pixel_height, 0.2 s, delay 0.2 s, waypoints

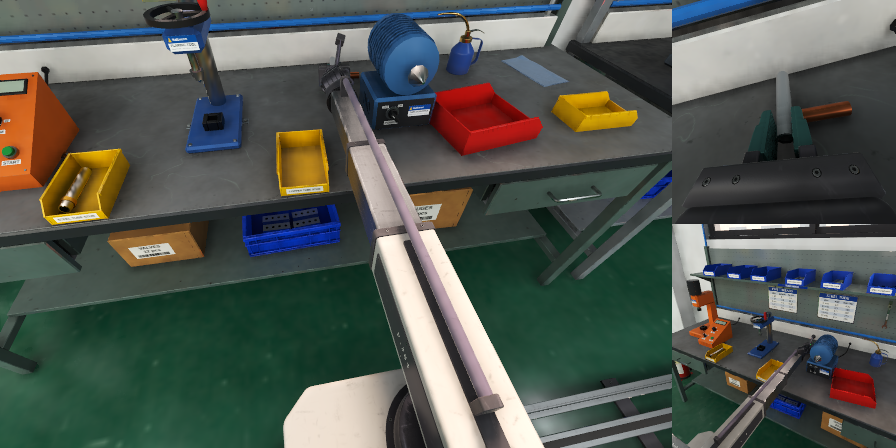R -8 448 1043, -4 23 97, 100 0 4, 20. Base. Camera 492, 0 76 65, 100 0 0

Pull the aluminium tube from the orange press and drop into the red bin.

R334077042500500500480 B500501500
